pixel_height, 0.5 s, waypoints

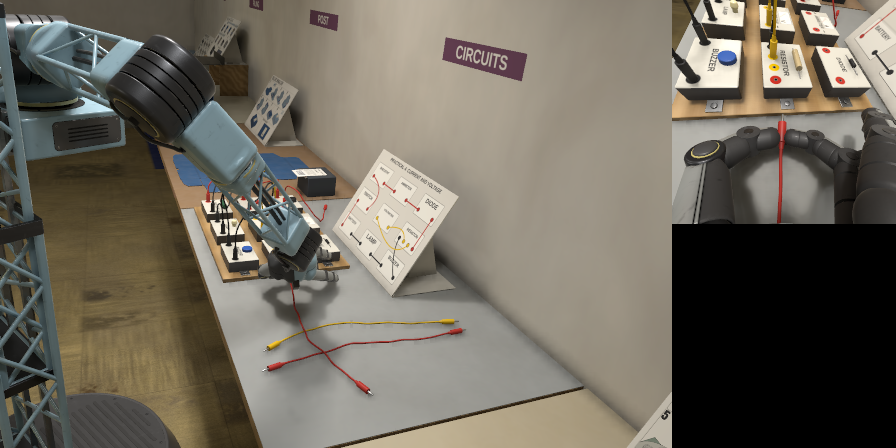R -67 676 1251, -10 64 77, 97 -11 21, 4, tips 0 -17 157, 30 107 171, 0 10 160, -30 114 165. Base. Camera 712, 3 39 92, 100 -8 0

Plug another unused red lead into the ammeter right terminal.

R312239117469520509496t500516490i500493504m500475482r500485509 B500500500
